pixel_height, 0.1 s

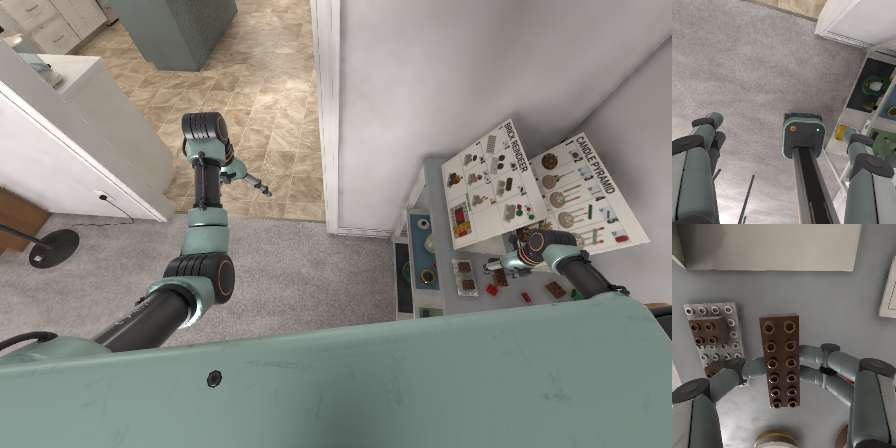R 542 785 256, 0 100 0, 100 0 -4, 26, tips 0 -23 129, 12 20 131, -12 20 130. L -281 585 433, 0 100 0, 99 0 10, 126, tips 0 75 145, 12 -74 147, -12 -74 147. Base. Camera 832, 0 87 49, 100 0 0

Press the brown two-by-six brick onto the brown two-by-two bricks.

R482271055500501500486t500514494i500488495m500488495 L242194247500500500500 B500500500
